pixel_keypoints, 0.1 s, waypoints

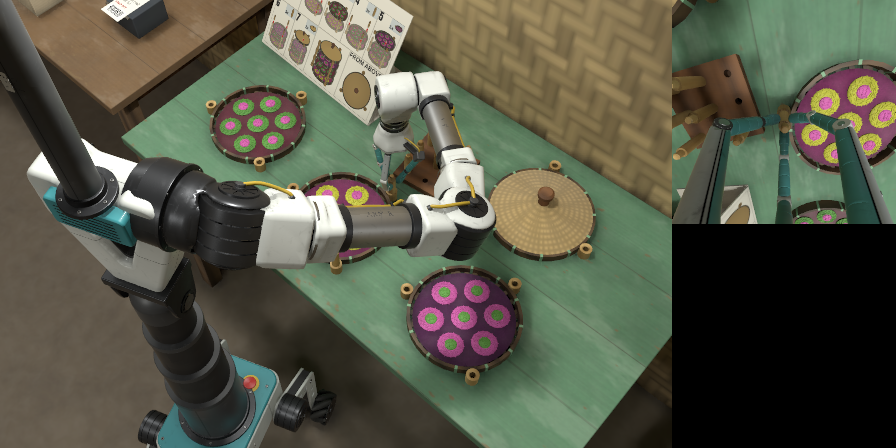R 129 -100 1749, 5 53 84, -99 14 -3, 15, tips 0 -13 200, 12 7 200, -13 8 200. Base. Camera 1494, -5 -54 -84

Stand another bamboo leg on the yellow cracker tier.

R556383498565430498546433498t500499499i501501499m499501499 B500500500
